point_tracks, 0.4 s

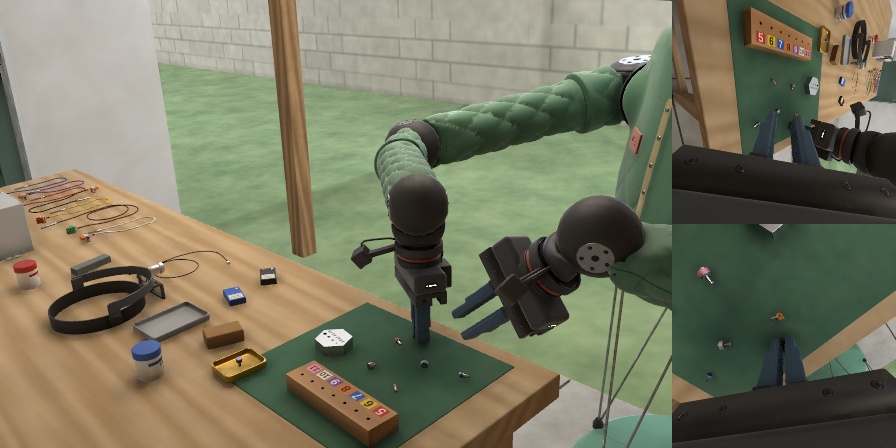R 130 166 1091, 7 93 36, -19 -34 92, 5. L 166 123 901, -56 52 65, -34 -85 39, 18. Camera 568, -7 -93 -36
0: (418.1, 260.1, 1.047)
1: (422.5, 335.9, 1.079)
2: (417.5, 327.9, 1.102)
10: (537.6, 275.0, 0.823)
11: (460.8, 306.7, 0.908)
12: (473.6, 334.4, 0.893)

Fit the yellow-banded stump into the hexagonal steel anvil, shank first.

0: (418.0, 252.1, 1.044)
1: (422.6, 328.7, 1.075)
2: (417.6, 320.7, 1.099)
10: (537.7, 274.9, 0.823)
11: (460.9, 306.6, 0.908)
12: (473.7, 334.3, 0.893)
